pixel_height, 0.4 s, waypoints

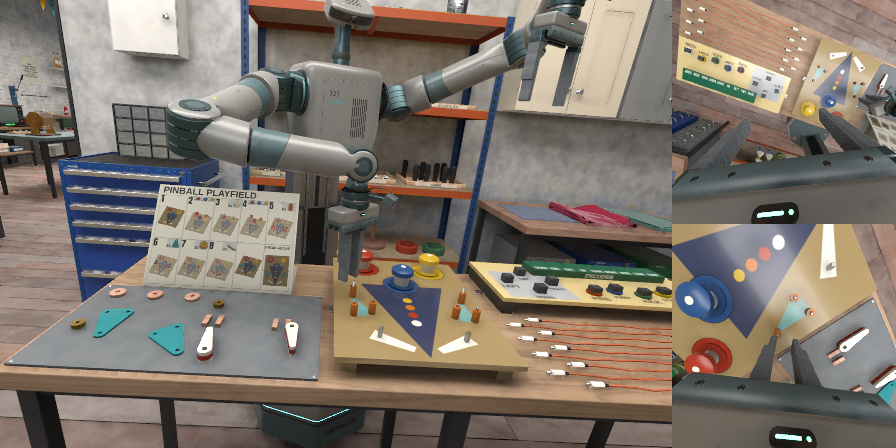R 55 348 721, 0 100 -1, -68 -1 -74, 28. L 483 -81 839, 0 100 0, -87 0 -49, 128. Base. Camera 452, 2 30 95, 100 -7 0

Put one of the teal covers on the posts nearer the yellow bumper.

R280273116501518500500 L541097533 B500500500
